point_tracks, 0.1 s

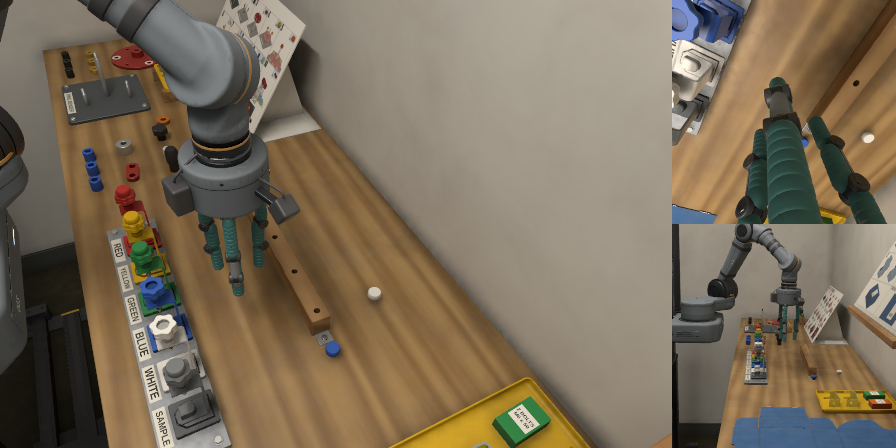R -137 61 689, -5 72 69, -14 -69 71, 50. Base. Camera 672, 4 -73 -69
0: (228.9, 202.3, 0.606)
1: (237.0, 286.4, 0.663)
2: (237.2, 248.7, 0.714)
base: (0.000, 0.000, 0.000)

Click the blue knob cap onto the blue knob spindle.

0: (269.5, 222.6, 0.609)
1: (275.4, 304.5, 0.667)
2: (273.0, 265.6, 0.717)
